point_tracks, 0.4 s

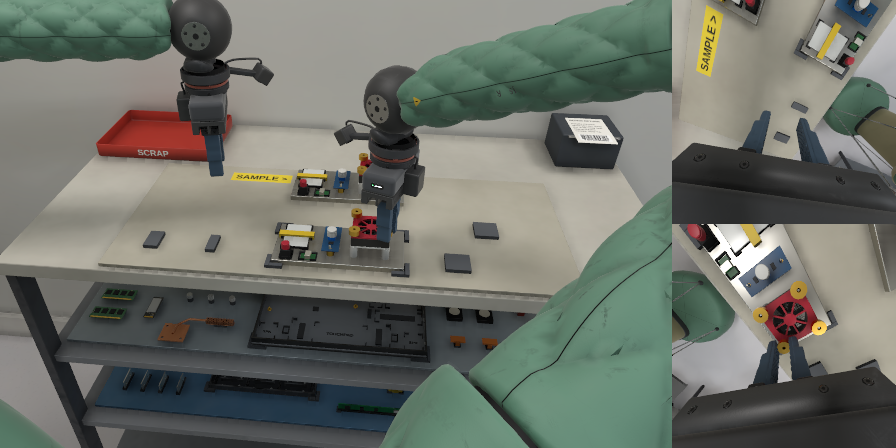R 78 8 850, -1 82 57, 43 -51 74, 16. L -189 -100 883, -1 82 58, 13 57 -81, 38. Camera 569, 1 -82 -58
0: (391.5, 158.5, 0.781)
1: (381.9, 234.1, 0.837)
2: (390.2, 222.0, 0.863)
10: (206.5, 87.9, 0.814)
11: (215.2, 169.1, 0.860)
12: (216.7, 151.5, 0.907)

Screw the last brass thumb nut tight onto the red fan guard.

0: (391.0, 157.8, 0.780)
1: (380.1, 236.4, 0.830)
2: (390.7, 218.9, 0.868)
10: (206.3, 87.9, 0.814)
11: (215.0, 169.1, 0.860)
12: (216.6, 151.5, 0.907)
